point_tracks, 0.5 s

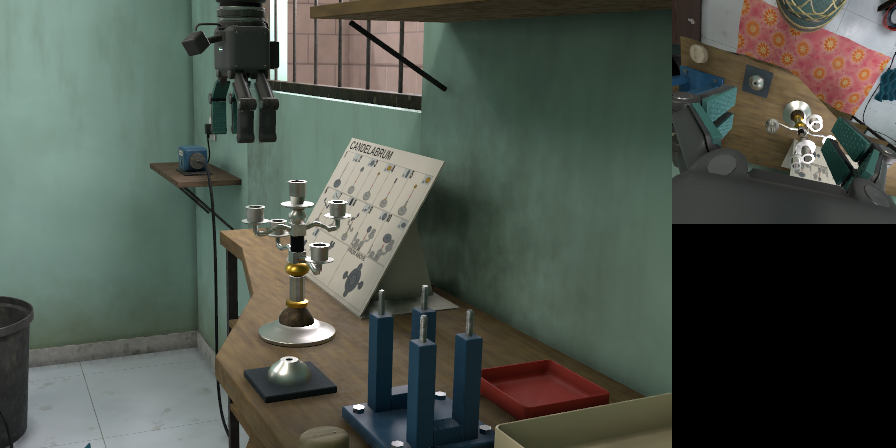R -128 -118 1135, -1 98 20, -40 -19 90, 112. Camera 1259, 1 -98 -20
0: (240.4, 46.9, 1.111)
1: (256.6, 141.5, 1.076)
2: (227.4, 132.4, 1.194)

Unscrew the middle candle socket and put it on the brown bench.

0: (262.2, 16.2, 1.150)
1: (264.9, 105.5, 1.128)
2: (261.2, 102.0, 1.218)
